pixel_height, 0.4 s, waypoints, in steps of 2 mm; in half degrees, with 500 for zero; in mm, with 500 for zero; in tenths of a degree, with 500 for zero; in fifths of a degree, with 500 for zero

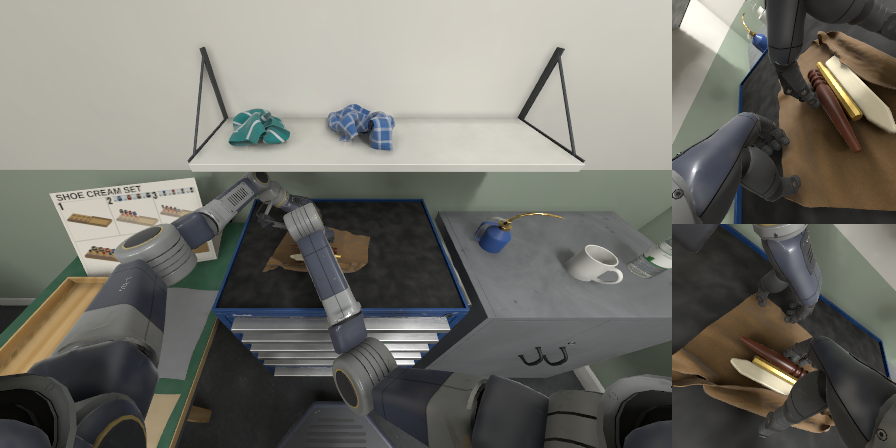R -65 558 410, -3 99 -15, 19 16 97, 96, tips 15 -10 124, 21 103 125, 4 104 126, -13 104 122, -28 102 104. L -106 572 547, 4 98 17, -100 5 -3, 46, tips 15 -16 124, 22 -77 126, 4 -78 125, -13 -77 122, -27 -80 109. Base. Head 0 46. Camera 1549, 0 72 70, 100 0 0

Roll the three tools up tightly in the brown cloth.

R313255496501499500500t500501500i500500500m500499500r500500500l500500500 L305225488500500500499t502498500i499500499m500500500r500500500l500501500 B499500500 E504497
